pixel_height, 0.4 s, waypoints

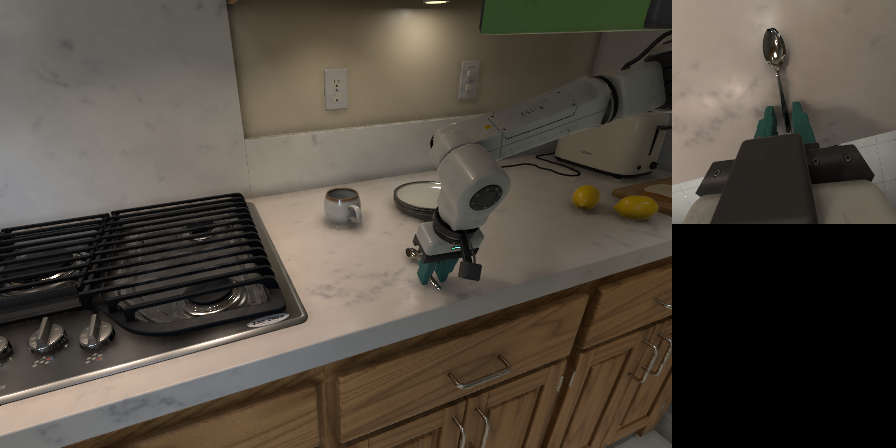R 168 385 569, -9 93 36, 97 -1 24, 25. Camera 401, -1 44 90, 100 2 0

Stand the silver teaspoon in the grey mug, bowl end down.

R431273016500500500475
